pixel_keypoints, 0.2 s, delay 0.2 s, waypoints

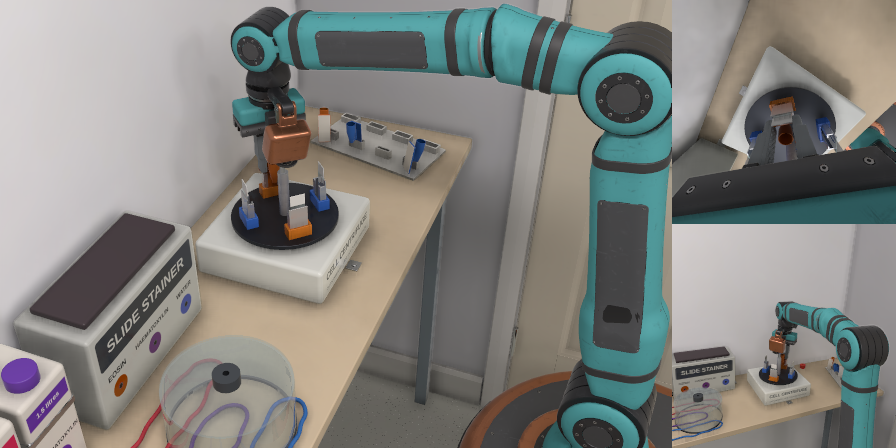R -109 -106 1456, 0 80 60, 92 -24 31, 24. Camera 943, 0 -80 -60

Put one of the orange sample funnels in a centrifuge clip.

R433333510432426512442423507
